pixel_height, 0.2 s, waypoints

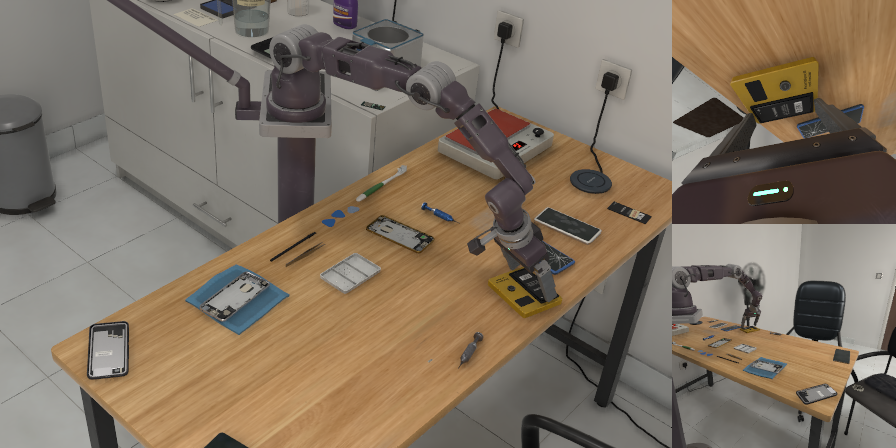R 433 1113 1381, 39 89 23, -49 0 87, 101. Camera 1150, 2 58 81, 100 -3 0

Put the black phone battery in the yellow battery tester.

R532262075500499500500
